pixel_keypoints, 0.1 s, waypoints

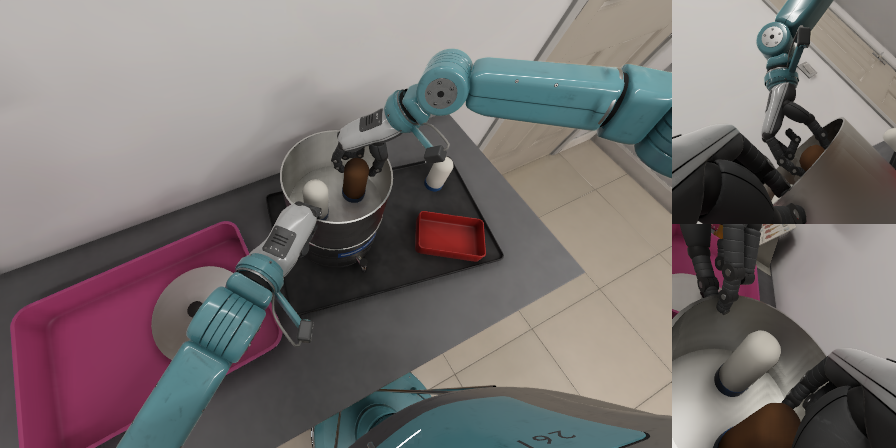R 40 -106 586, -2 44 90, -99 -12 4, 28, tips 15 18 124, 15 75 125, 6 45 63. L -39 -2 521, 21 -15 97, -32 92 21, 0, tips 16 -40 123, 17 -55 125, 7 -45 63. Base. Camera 707, 2 -44 -90

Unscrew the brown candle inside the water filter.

R526349500528415505512420495t500508499i501492499m500500501 L451517499475504499479488498t502485494i502518492m500500500 B501501500
